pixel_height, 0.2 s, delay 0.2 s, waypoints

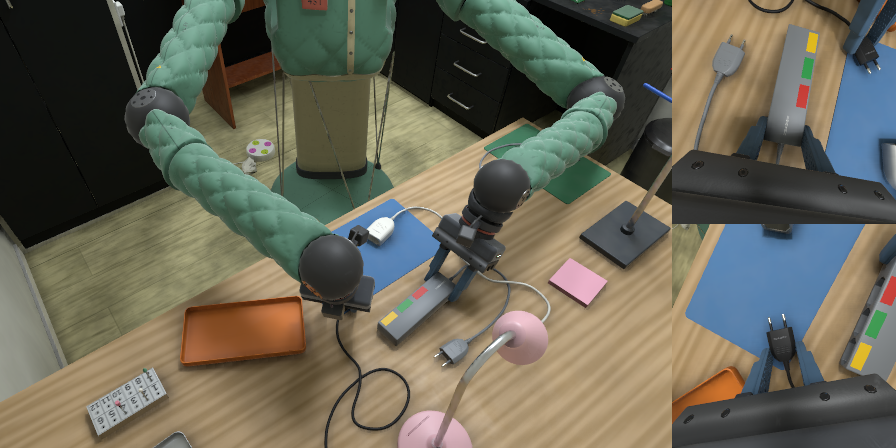R 8 732 480, 8 94 33, 97 0 -23, 33. L 191 732 518, -37 87 -33, -67 0 74, 45. Camera 749, 0 74 67, 100 0 0

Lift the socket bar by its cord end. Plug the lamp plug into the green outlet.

R342298030501499500491 L442283021500500500490
